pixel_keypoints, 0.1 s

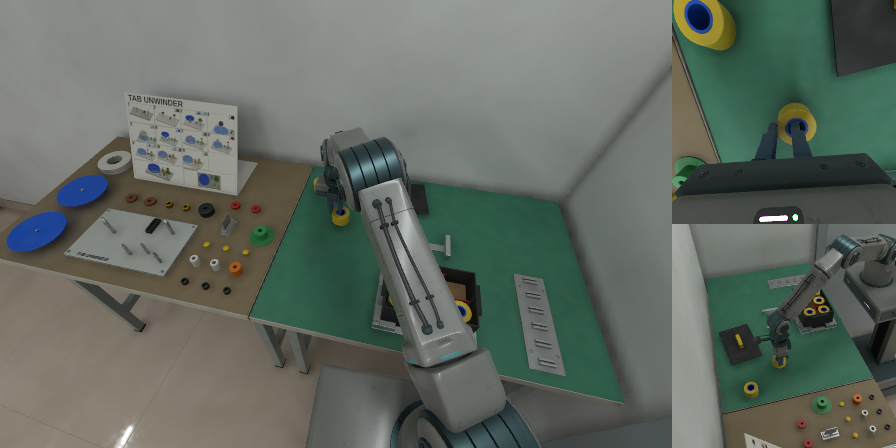R -2 -46 973, -1 64 77, 97 18 -14, 19. Base. Camera 1571, 0 -65 -76

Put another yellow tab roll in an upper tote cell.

R501422462496466465505469466
